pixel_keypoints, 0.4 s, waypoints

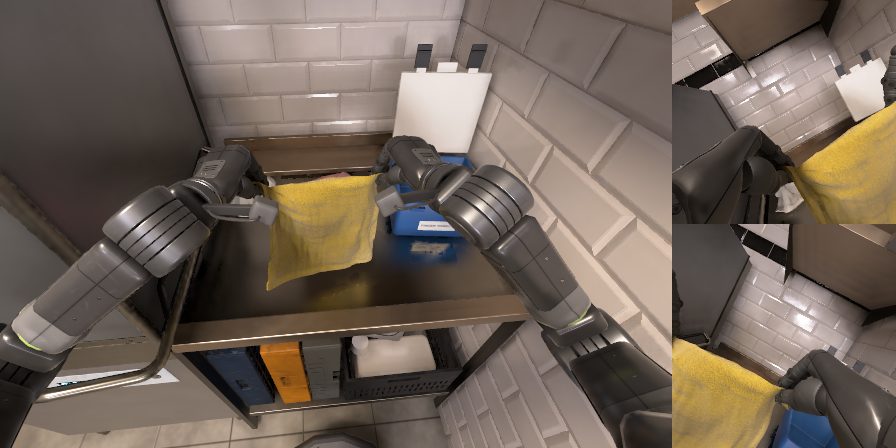R 78 -81 515, -29 20 94, -13 -98 17, 0, tips 15 45 125, 23 54 127, 7 54 128, -12 47 121, -27 49 110. L -131 -65 500, 18 16 97, 4 98 -17, 0, tips 15 -41 125, 22 -52 126, 3 -50 126, -12 -47 122, -28 -49 109. Base. Head -6 46. Camera 1476, 0 -70 -72

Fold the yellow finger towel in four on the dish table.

R580386500t506539479i496476489m497484491r500500500l500500500 L383403499423450499423434499t505460479i496524488m502511494r500499500l500500500 E500500
